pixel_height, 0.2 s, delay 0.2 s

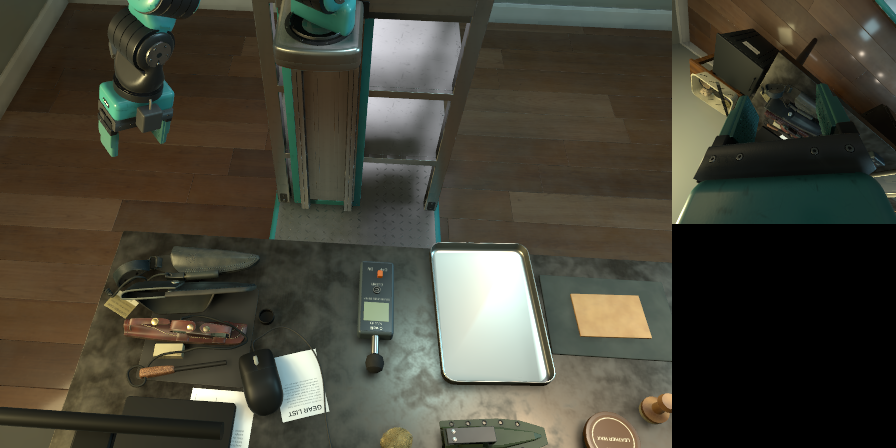R -321 640 604, -32 94 -7, 72 30 62, 72. Camera 855, 1 83 56, 100 -1 0

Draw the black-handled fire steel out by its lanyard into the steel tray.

R138163207509470518493
